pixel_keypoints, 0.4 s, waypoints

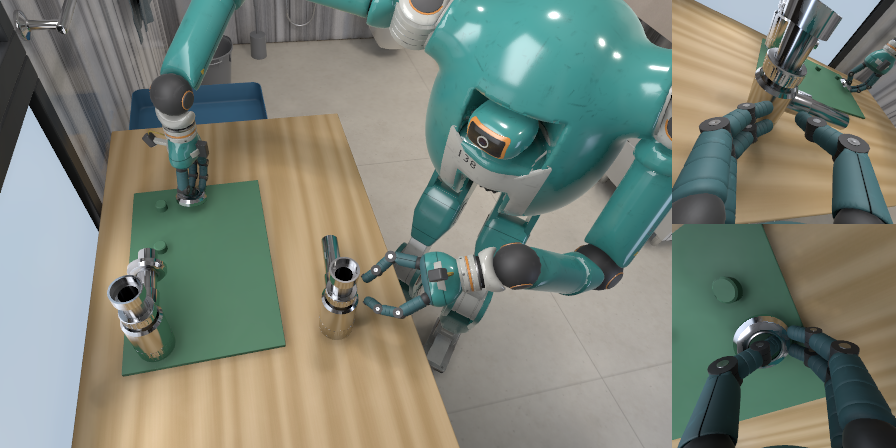R -307 -79 960, -8 63 77, 15 -76 63, 6, tips 0 -11 144, 12 11 146, -12 12 146. L 63 112 759, -95 19 25, -12 -95 28, 24, tips 0 21 146, 12 -20 147, -12 -20 147. Base. Camera 1508, 7 -63 -77

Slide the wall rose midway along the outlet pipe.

R352371465365444467366436464t500514494i500488495m500489496 L606579500534575501537617499t500500500i500500500m500500500 B500500500
